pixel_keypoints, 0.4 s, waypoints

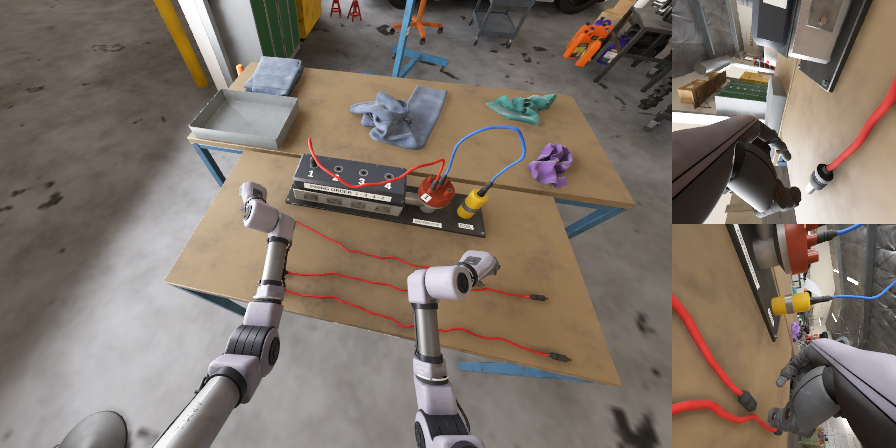R 422 150 652, 68 54 50, 43 -84 32, 15, tips 15 25 125, 22 68 126, 5 43 74, -11 40 66, -27 38 59. L -304 -76 787, -67 17 73, -17 92 -37, 21, tips 15 -22 124, 23 -71 125, 5 -44 74, -11 -40 66, -27 -38 59. Base. Head 0 59. Camera 697, 0 -51 -86

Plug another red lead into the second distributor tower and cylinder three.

R619555557634589553636574552t500500500i500500500m500500499r500500499l500500500 L432466547416484544418473539t499500500i500500500m500500500l500500499 B500500500
